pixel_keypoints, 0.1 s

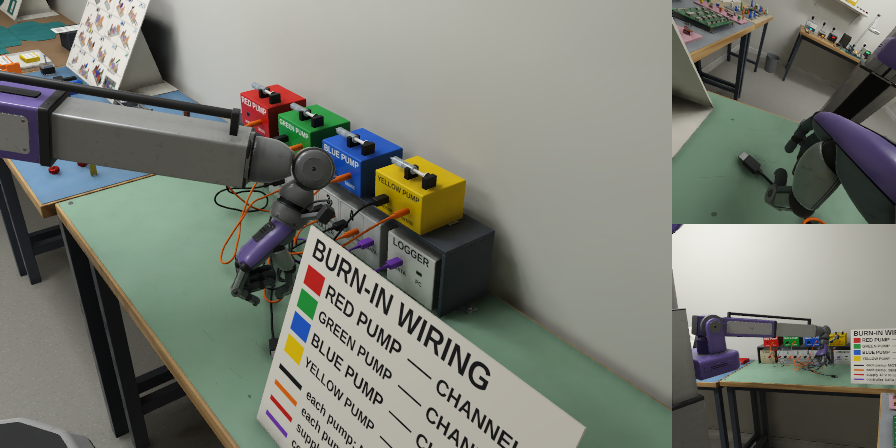R -109 128 1084, 13 94 31, -93 22 -29, 10, tips 17 27 104, 18 68 105, 7 36 87, -8 31 78, -18 32 70. Base. Camera 1530, -1 -86 -51

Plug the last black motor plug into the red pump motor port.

R422530501441631499425636502t500500500i499500500m500501499r500500499l500500501
